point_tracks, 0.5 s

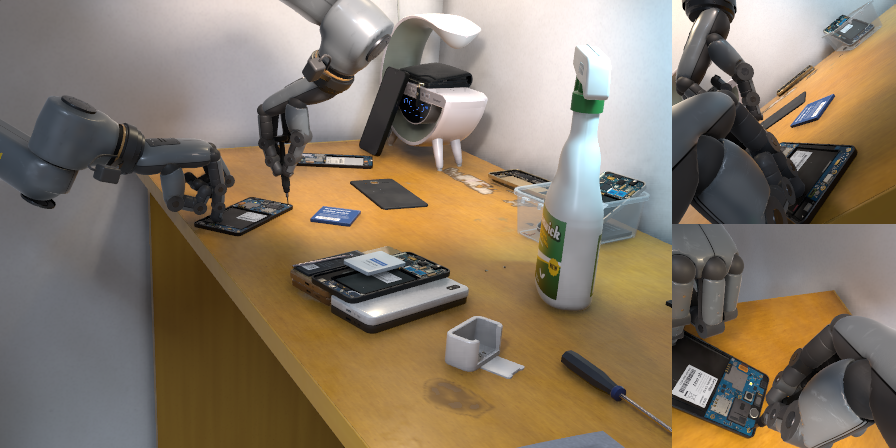R -71 -81 1198, -3 95 32, -81 -21 55, 0, tips 19 40 122, 24 54 124, 6 55 124, -14 43 56. L -156 -17 1146, 39 77 50, -79 56 -24, 0, tips 24 -44 81, 23 -40 120, 6 -44 75, -13 -40 67. Base. Camera 377, 4 -95 -32
0: (285.0, 78.2, 1.160)
1: (289.5, 165.7, 1.193)
2: (278.3, 163.2, 1.204)
3: (0.019, 0.040, 0.122)
4: (0.024, 0.054, 0.124)
5: (0.006, 0.055, 0.124)
6: (-0.014, 0.043, 0.056)
10: (173.5, 135.7, 1.086)
11: (211.3, 214.1, 1.143)
12: (223.7, 205.7, 1.148)
13: (0.024, -0.044, 0.081)
14: (0.023, -0.040, 0.120)
15: (0.006, -0.044, 0.075)
16: (-0.013, -0.040, 0.067)
base: (0.000, 0.000, 0.000)

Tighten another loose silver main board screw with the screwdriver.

0: (289.3, 81.2, 1.161)
1: (287.4, 169.0, 1.191)
2: (287.2, 165.1, 1.210)
3: (0.020, 0.061, 0.112)
4: (0.023, 0.044, 0.120)
5: (0.006, 0.040, 0.116)
10: (174.4, 140.8, 1.089)
11: (211.2, 218.8, 1.147)
12: (223.6, 210.6, 1.152)
13: (0.023, -0.044, 0.080)
14: (0.023, -0.037, 0.119)
15: (0.006, -0.044, 0.076)
base: (0.000, 0.000, -0.001)
